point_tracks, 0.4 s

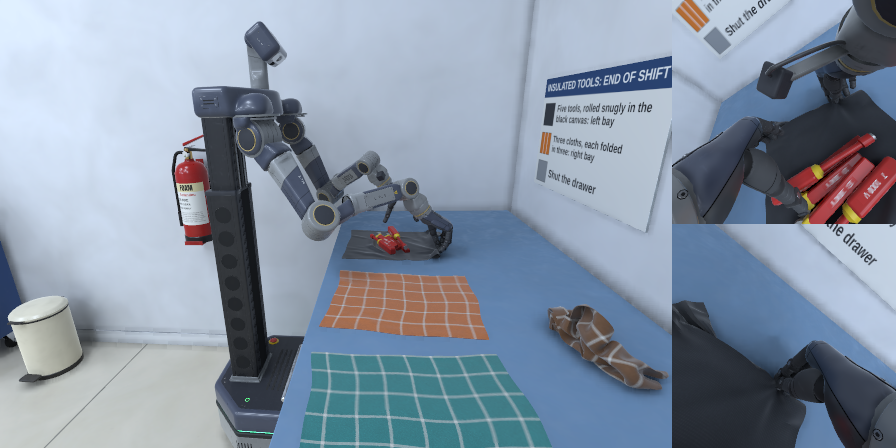R 340 75 1181, 6 93 37, 100 -4 -6, 0, tips 17 48 124, 22 56 127, 3 48 126, -12 47 122, -28 49 110. L 237 -19 1297, 4 97 23, -100 5 -3, 96, tips 14 11 123, 21 -104 125, 4 -104 125, -12 -105 122, -27 -100 104. Base. Camera 1282, -4 -95 -30
0: (438.8, 211.5, 1.137)
1: (434.2, 245.6, 1.182)
2: (440.3, 245.3, 1.181)
3: (0.017, 0.048, 0.124)
4: (0.022, 0.056, 0.127)
5: (0.003, 0.048, 0.126)
6: (-0.012, 0.047, 0.122)
7: (-0.028, 0.049, 0.110)
10: (400.0, 185.1, 1.269)
11: (384.3, 218.7, 1.295)
12: (415.8, 217.1, 1.299)
13: (0.014, 0.011, 0.123)
14: (0.021, -0.104, 0.125)
15: (0.004, -0.104, 0.125)
16: (-0.012, -0.105, 0.122)
17: (-0.027, -0.100, 0.104)
base: (0.000, 0.000, 0.000)

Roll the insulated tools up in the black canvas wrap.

0: (438.9, 211.5, 1.138)
1: (434.3, 245.6, 1.182)
2: (440.4, 245.4, 1.181)
3: (0.019, 0.079, 0.109)
4: (0.019, 0.032, 0.117)
5: (0.005, 0.038, 0.120)
10: (391.5, 189.5, 1.248)
11: (376.3, 224.1, 1.266)
12: (407.2, 221.3, 1.286)
13: (0.016, 0.012, 0.124)
14: (0.021, -0.106, 0.124)
15: (0.004, -0.106, 0.125)
16: (-0.012, -0.106, 0.122)
17: (-0.028, -0.104, 0.102)
